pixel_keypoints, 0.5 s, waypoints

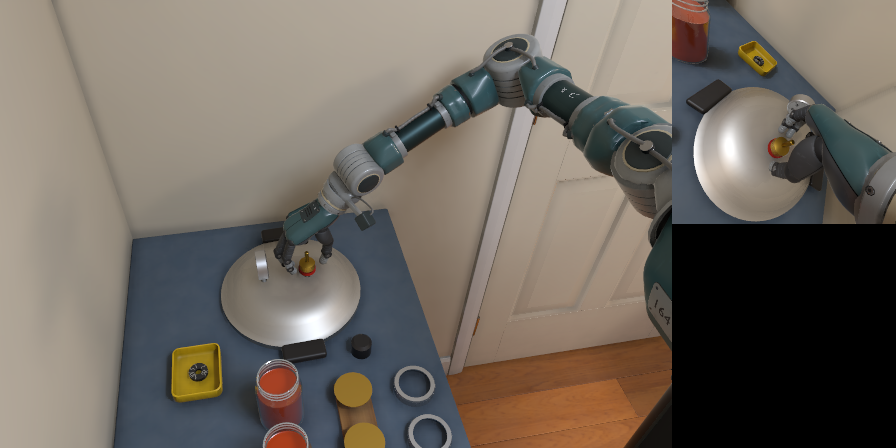R -56 74 1153, 1 71 70, -96 20 -19, 46, tips 15 16 124, 24 77 125, 6 77 125, -10 41 65, -22 39 58. Base. Camera 944, 0 -71 -70

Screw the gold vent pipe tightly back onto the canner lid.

R468489500483540511457571488t500499500i500500500m500500500r500499501l500500501 B500500500
